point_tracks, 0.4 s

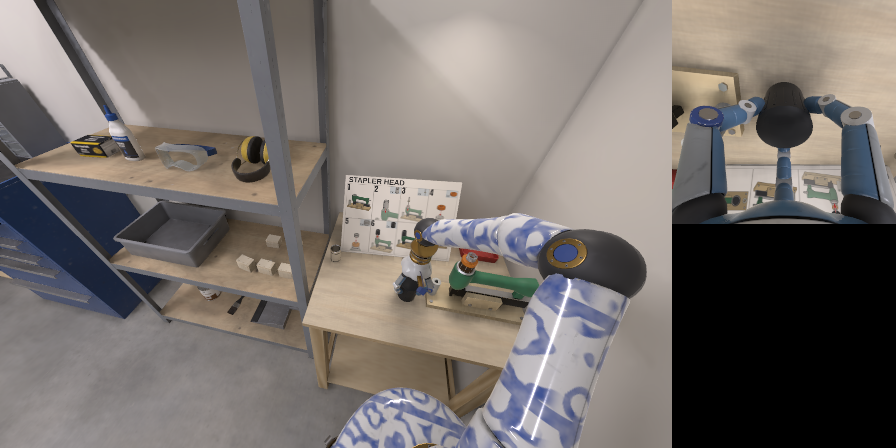R 241 207 794, 0 74 67, -81 -40 44, 51, tips 0 -32 145, 29 17 146, -30 17 146. Head 18 42. Camera 732, 0 -74 -67
0: (416.4, 262.8, 0.713)
1: (418.3, 291.3, 0.778)
2: (398.1, 280.3, 0.809)
3: (0.000, -0.032, 0.145)
4: (0.029, 0.017, 0.146)
5: (-0.030, 0.017, 0.146)
head: (0.316, 0.733)

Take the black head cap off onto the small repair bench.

0: (416.2, 263.4, 0.715)
1: (418.9, 292.2, 0.779)
2: (397.3, 280.4, 0.812)
3: (0.000, -0.036, 0.145)
4: (0.031, 0.019, 0.146)
5: (-0.032, 0.018, 0.146)
